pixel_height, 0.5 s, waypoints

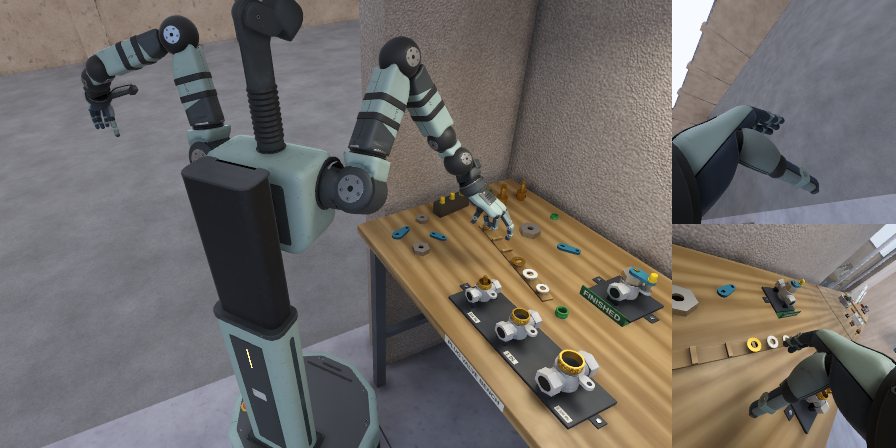R 358 695 920, 7 100 7, 71 0 -70, 81, tips 12 -10 103, 19 89 104, 5 90 105, -8 34 55. L -712 490 1239, -3 100 1, 67 2 -74, 81, tips 13 10 103, 18 -89 104, 3 -89 105, -11 -90 102. Base. Camera 810, -4 58 81, 100 7 0

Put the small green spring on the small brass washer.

R489227119501500499500t500500500i500500500m500500500r500500500 L107129319501500499500 B520497520
